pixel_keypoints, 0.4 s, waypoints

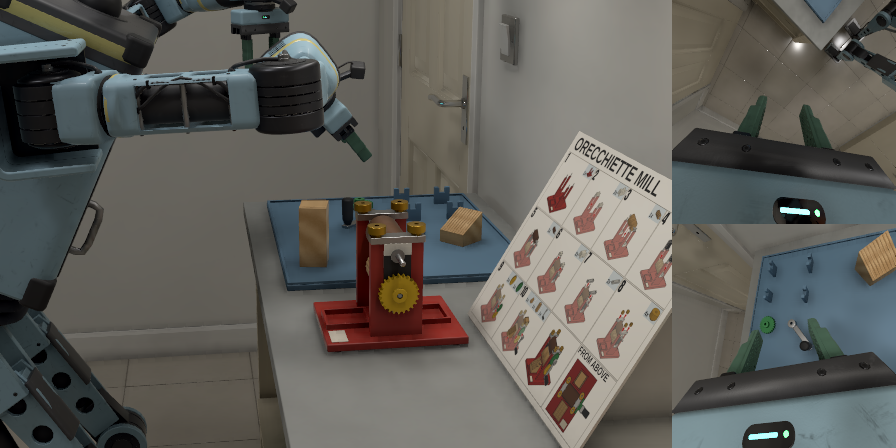R 32 -142 1822, 49 55 68, 45 51 -73, 64. L -153 -320 2109, 1 96 29, -83 17 -53, 47. Base. Camera 543, -1 -96 -28

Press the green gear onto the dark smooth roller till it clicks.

R478368579499418572528431574 L423179500411270500439265500
